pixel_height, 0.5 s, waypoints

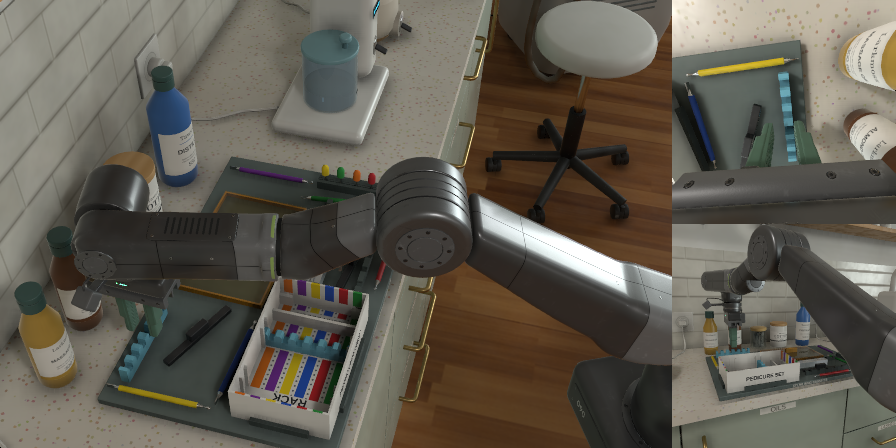R -261 942 762, 1 100 0, -95 1 30, 24. Base. Camera 1007, 0 70 71, 100 0 0

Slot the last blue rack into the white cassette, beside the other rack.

R142335036500498501500 B500500500
